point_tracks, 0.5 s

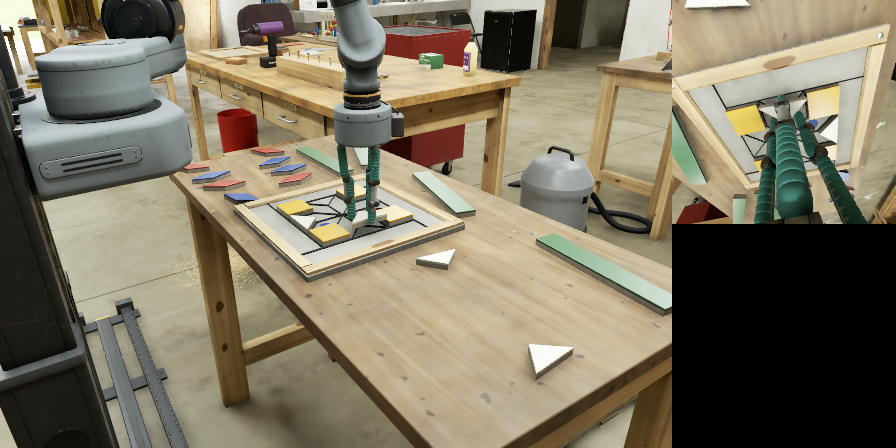R 54 -24 973, 4 90 43, -49 39 -78, 32. Base. Camera 451, -4 -90 -43
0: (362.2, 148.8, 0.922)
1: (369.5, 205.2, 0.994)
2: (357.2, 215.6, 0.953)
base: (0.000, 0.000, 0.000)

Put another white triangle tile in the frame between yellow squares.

0: (362.5, 153.7, 0.925)
1: (369.4, 209.8, 0.996)
2: (358.1, 219.6, 0.958)
